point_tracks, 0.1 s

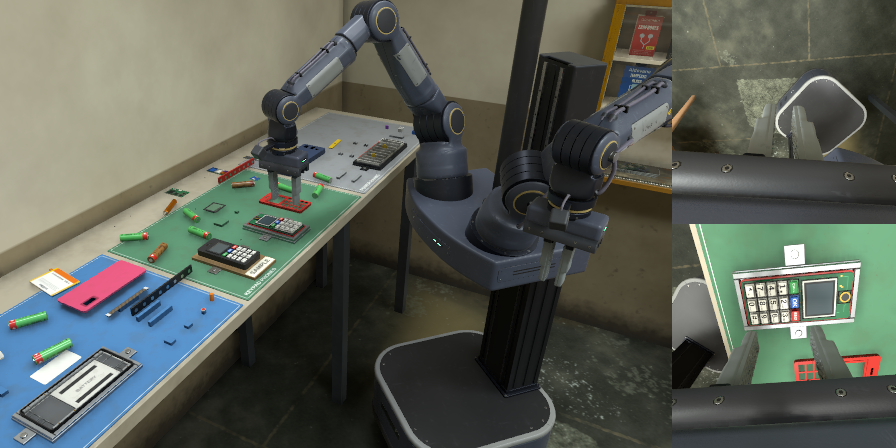R -123 -67 1330, 0 87 49, -89 -23 40, 49. L 355 84 901, -1 87 49, -80 -30 52, 15. Base. Camera 1535, 1 -87 -49
0: (282.0, 149.0, 1.271)
1: (296.5, 198.4, 1.316)
2: (272.2, 192.4, 1.344)
10: (567.2, 209.4, 0.842)
11: (540.6, 270.1, 0.910)
12: (562.0, 277.6, 0.892)
base: (0.000, 0.000, 0.000)

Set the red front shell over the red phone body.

0: (281.9, 148.9, 1.275)
1: (295.9, 198.4, 1.318)
2: (272.6, 191.8, 1.349)
10: (567.4, 209.5, 0.842)
11: (540.7, 270.2, 0.910)
12: (562.2, 277.7, 0.891)
